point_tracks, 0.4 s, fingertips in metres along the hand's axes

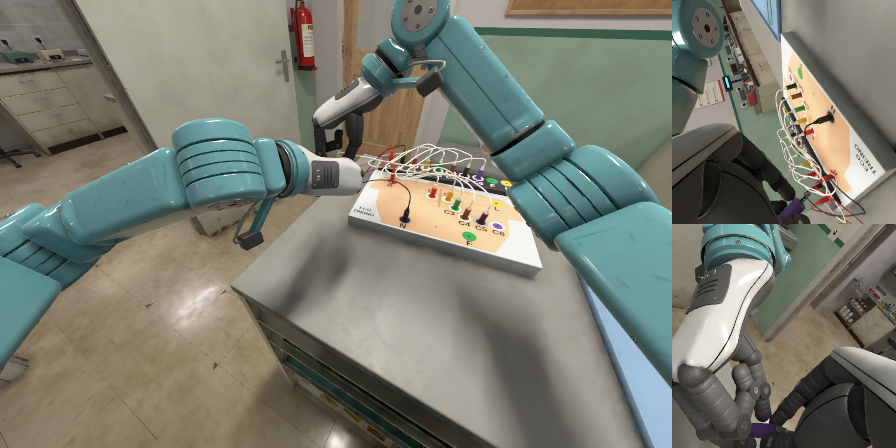R 0 -103 403, -2 75 66, -100 -2 -1, 0, tips 15 36 124, 17 58 125, 6 45 63. L 0 -80 401, 0 -22 97, -100 0 0, 7, tips 16 -31 124, 16 -64 126, 7 -44 67. Base. Head 0 43. Camera 390, 0 -73 -68
0: (337.0, 89.6, 0.324)
1: (340.7, 165.9, 0.404)
2: (329.6, 165.6, 0.403)
3 thumb: (0.015, 0.036, 0.124)
4 index: (0.017, 0.058, 0.125)
5 middle: (0.006, 0.045, 0.063)
10: (334.5, 181.1, 0.284)
11: (327.1, 178.3, 0.401)
12: (342.5, 178.2, 0.401)
13 thumb: (0.016, -0.031, 0.124)
14 index: (0.016, -0.064, 0.126)
15 middle: (0.007, -0.044, 0.067)
base: (0.000, 0.000, 0.000)
head: (0.001, 0.751)

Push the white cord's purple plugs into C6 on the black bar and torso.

0: (337.0, 89.5, 0.324)
1: (340.7, 165.8, 0.403)
2: (329.6, 165.6, 0.403)
3 thumb: (0.017, 0.051, 0.119)
4 index: (0.019, 0.044, 0.120)
10: (332.2, 182.2, 0.256)
11: (324.9, 178.8, 0.373)
12: (341.6, 178.7, 0.373)
13 thumb: (0.015, -0.030, 0.124)
14 index: (0.015, -0.064, 0.126)
15 middle: (0.007, -0.043, 0.072)
head: (0.003, 0.749)
